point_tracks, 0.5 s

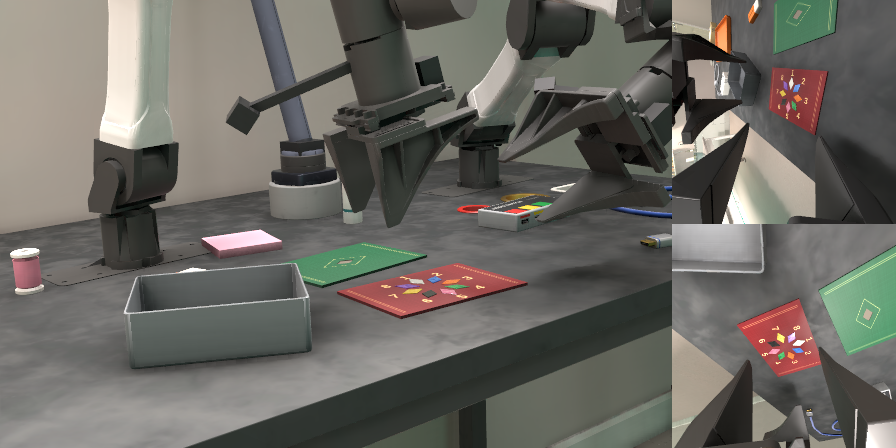R 33 -16 786, 27 92 28, -36 -18 92, 75. L 186 -38 837, -72 67 -19, 56 73 39, 75. Camera 236, -5 -98 -21
0: (335.6, 77.5, 0.752)
1: (394.0, 214.2, 0.743)
2: (352.0, 197.7, 0.829)
10: (610.4, 103.7, 0.860)
11: (551.0, 218.8, 0.856)
12: (504.2, 145.8, 0.818)

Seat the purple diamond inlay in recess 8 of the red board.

done
